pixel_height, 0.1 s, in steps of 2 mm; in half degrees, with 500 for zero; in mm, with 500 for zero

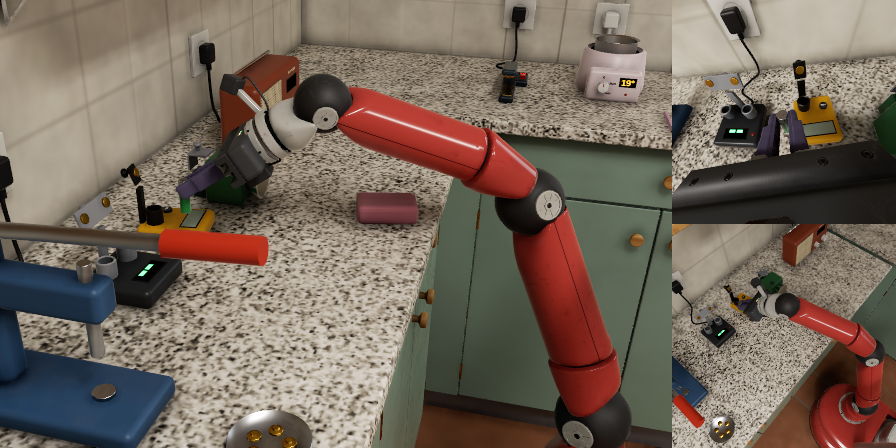R -198 415 934, -83 56 4, 4 0 100, 13. Camera 1415, 1 45 89, 100 -2 0

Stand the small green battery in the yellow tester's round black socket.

R171177499501504501487
